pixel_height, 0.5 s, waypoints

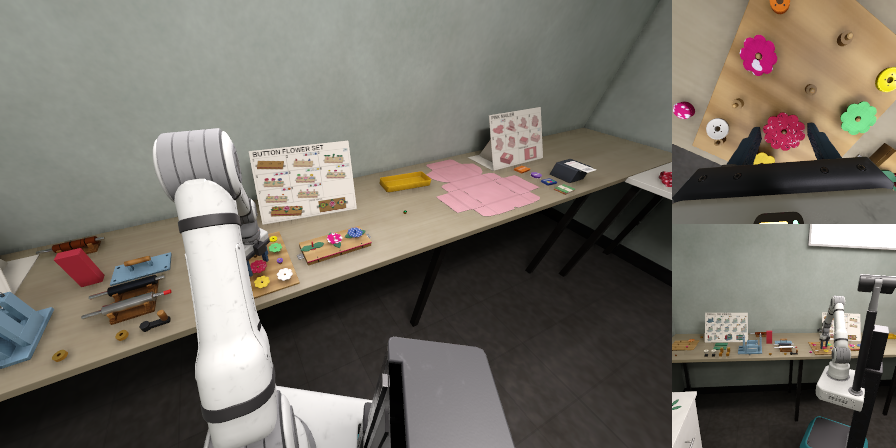R -266 652 581, 0 100 -1, 51 1 86, 65. Base. Head -82 39. Camera 684, 0 63 78, 100 0 0

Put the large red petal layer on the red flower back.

R256260052500500500486 B500500500
